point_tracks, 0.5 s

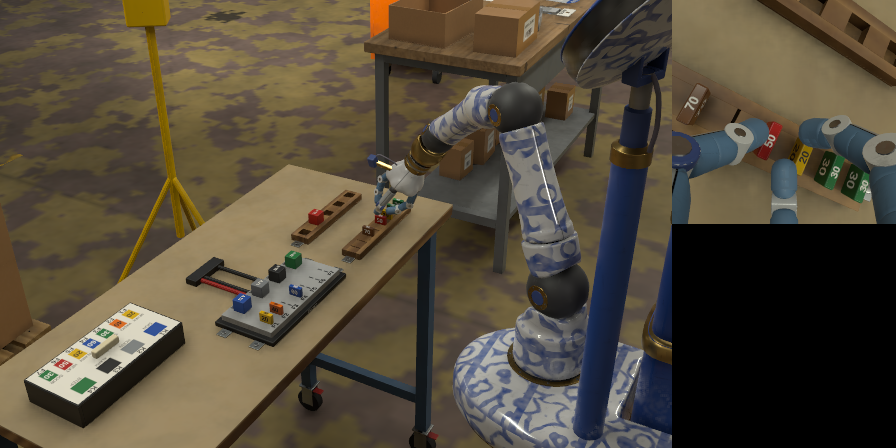R 111 -42 1975, -44 59 67, 52 -45 73, 24, tips 0 -20 146, 17 10 146, -17 10 146. Base. Camera 1023, -3 -86 -50
0: (407.4, 173.3, 1.894)
1: (377.5, 209.3, 1.959)
2: (386.3, 201.3, 1.991)
3: (0.000, -0.020, 0.146)
4: (0.017, 0.010, 0.146)
5: (-0.017, 0.010, 0.146)
base: (0.000, 0.000, 0.000)

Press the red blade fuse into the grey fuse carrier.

0: (407.0, 180.1, 1.902)
1: (377.3, 215.6, 1.968)
2: (386.2, 207.6, 1.999)
3: (0.000, -0.020, 0.147)
4: (0.017, 0.010, 0.147)
5: (-0.017, 0.010, 0.147)
